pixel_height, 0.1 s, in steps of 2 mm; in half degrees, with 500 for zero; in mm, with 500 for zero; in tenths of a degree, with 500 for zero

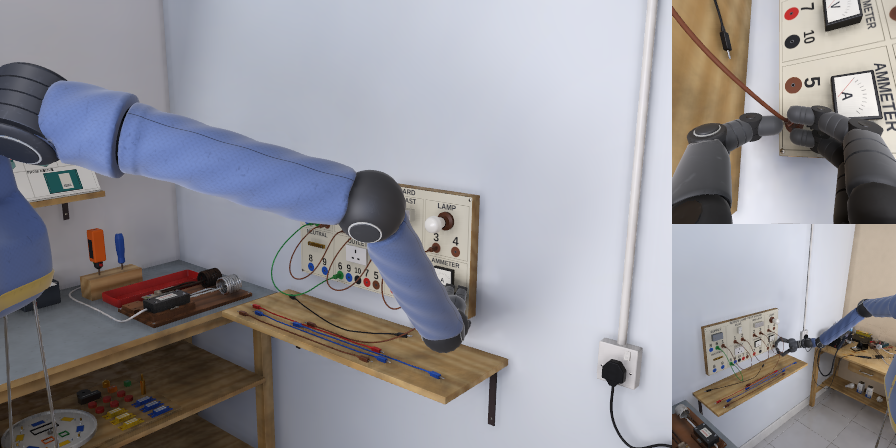R 281 651 1694, 13 25 96, 28 -94 21, 6, tips 0 -13 158, 15 13 159, -15 18 159. Base. Camera 1577, 0 24 97, 100 1 0

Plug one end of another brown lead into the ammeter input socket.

R447312462500500500510t500493501i500506502m500500501 B500500500
